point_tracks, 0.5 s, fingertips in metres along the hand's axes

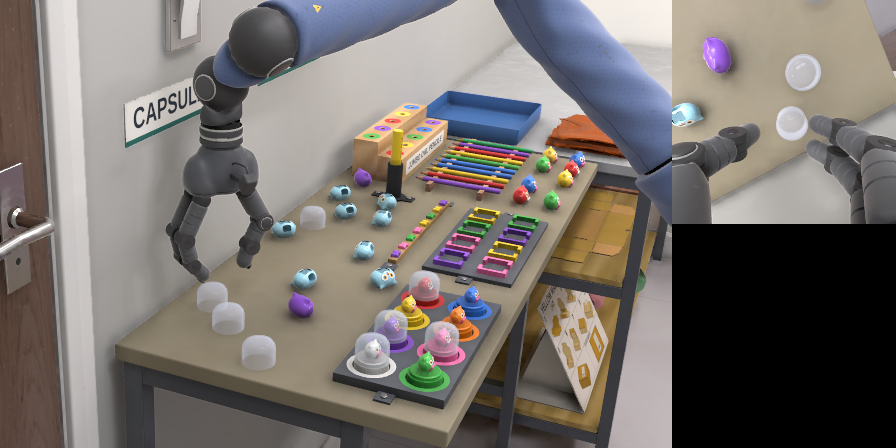R -168 52 1445, -4 93 37, -85 16 -50, 51, tips 0 -38 176, 15 36 178, -15 36 178. Base. Camera 1452, 5 -93 -37
0: (220.2, 181.2, 1.401)
1: (242.0, 254.4, 1.463)
2: (197.7, 263.2, 1.427)
3 thumb: (0.000, -0.038, 0.176)
4 index: (0.015, 0.036, 0.178)
5 middle: (-0.015, 0.036, 0.178)
base: (0.000, 0.000, 0.000)

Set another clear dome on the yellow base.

0: (214.9, 185.7, 1.403)
1: (236.0, 258.8, 1.465)
2: (191.5, 267.2, 1.429)
4 index: (0.015, 0.037, 0.178)
